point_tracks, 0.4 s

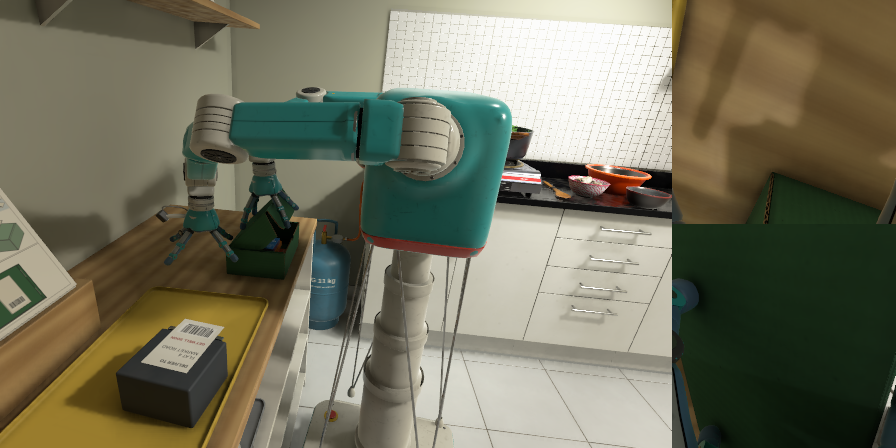R -185 -14 1023, 1 93 37, 66 27 -70, 126, tips 0 -71 122, 94 0 110, 0 92 112, -76 0 122. L -337 79 947, -9 94 32, -89 -22 40, 126, tips 0 103 102, 104 0 100, 0 -104 100, -102 0 102. Base. Camera 1303, 7 -93 -37
0: (263.7, 175.0, 0.979)
1: (253.4, 211.3, 1.074)
2: (282.3, 225.3, 0.972)
3: (0.000, -0.071, 0.122)
4: (0.094, 0.000, 0.110)
5: (0.000, 0.092, 0.112)
6: (-0.076, 0.000, 0.122)
10: (200.4, 209.1, 0.909)
11: (180.4, 247.3, 0.976)
12: (223.9, 262.1, 0.918)
13: (0.000, 0.103, 0.102)
14: (0.104, 0.000, 0.100)
15: (0.000, -0.104, 0.100)
16: (-0.102, 0.000, 0.102)
base: (0.000, 0.000, 0.000)

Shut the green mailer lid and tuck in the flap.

0: (263.4, 176.8, 0.980)
1: (255.2, 213.8, 1.075)
2: (284.1, 226.2, 0.972)
3: (-0.001, -0.064, 0.124)
4: (0.093, -0.003, 0.112)
5: (0.000, 0.090, 0.113)
6: (-0.075, 0.000, 0.122)
13: (0.000, 0.104, 0.099)
14: (0.106, 0.000, 0.099)
15: (0.000, -0.105, 0.099)
16: (-0.105, 0.000, 0.098)
